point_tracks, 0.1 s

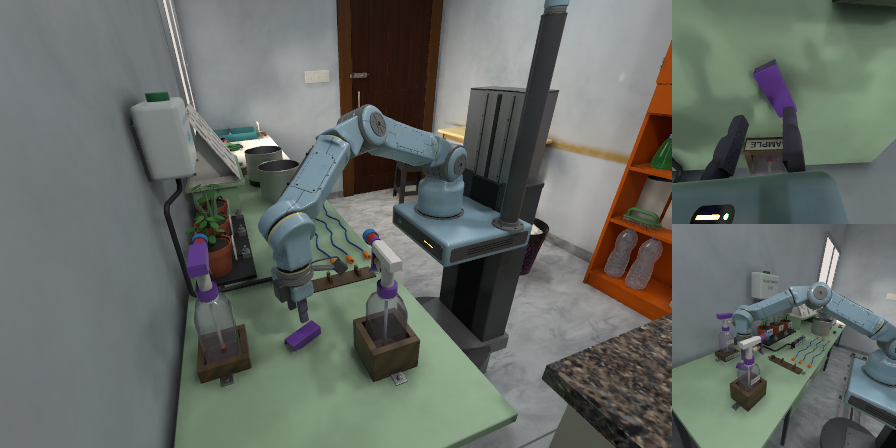R -68 184 641, 10 91 40, 57 28 -77, 41. Camera 523, -4 -89 -45
0: (292.5, 262.8, 0.593)
1: (294.3, 306.4, 0.665)
2: (309.0, 321.7, 0.618)

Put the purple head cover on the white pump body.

0: (299.9, 266.4, 0.584)
1: (296.8, 309.1, 0.657)
2: (316.0, 323.8, 0.617)
